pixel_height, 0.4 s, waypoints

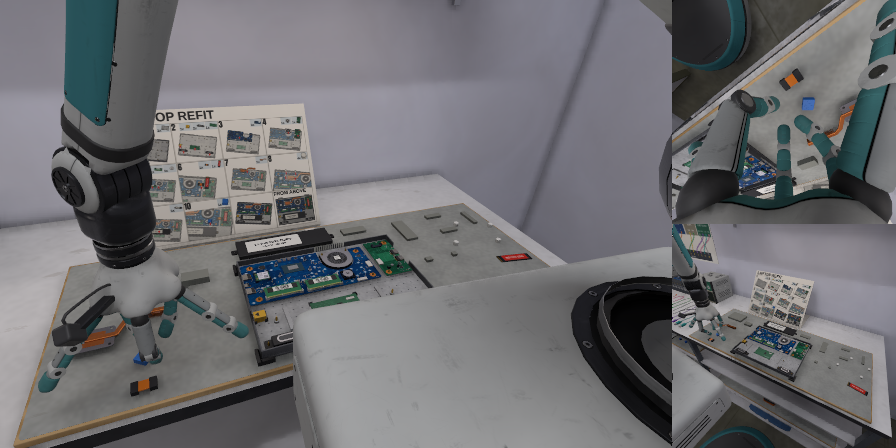R -228 421 358, 0 100 1, -40 0 92, 28, tips 0 -22 147, 112 -37 129, 13 18 146, -13 18 146, -113 -36 129. Base. Camera 501, 3 52 85, 100 -5 0

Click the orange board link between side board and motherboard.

R135359065500500501499i500500500m500500500r500500500l500500500 B500500500
